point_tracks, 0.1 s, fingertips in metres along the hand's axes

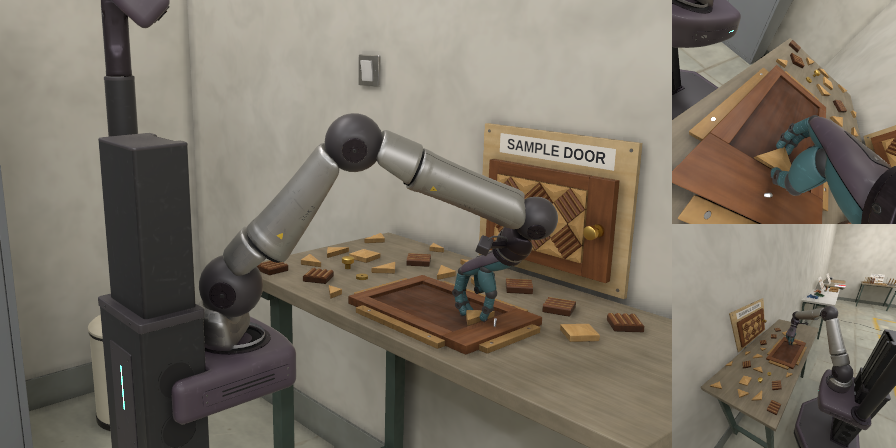R 269 169 1479, 0 97 26, -62 -20 76, 28, tips 15 26 124, 24 68 125, 7 68 125, -11 43 56, -22 42 51. Base. Camera 1377, 0 -97 -26
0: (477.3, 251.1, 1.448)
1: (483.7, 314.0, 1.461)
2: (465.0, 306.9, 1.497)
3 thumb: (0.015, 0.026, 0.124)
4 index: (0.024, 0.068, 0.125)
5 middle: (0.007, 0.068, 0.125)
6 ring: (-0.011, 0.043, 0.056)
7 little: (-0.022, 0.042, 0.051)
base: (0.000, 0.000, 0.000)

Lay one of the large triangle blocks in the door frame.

0: (478.2, 251.8, 1.447)
1: (484.0, 314.7, 1.461)
2: (466.2, 307.8, 1.496)
3 thumb: (0.015, 0.025, 0.124)
4 index: (0.024, 0.069, 0.125)
5 middle: (0.007, 0.069, 0.125)
6 ring: (-0.011, 0.044, 0.055)
7 little: (-0.022, 0.041, 0.052)
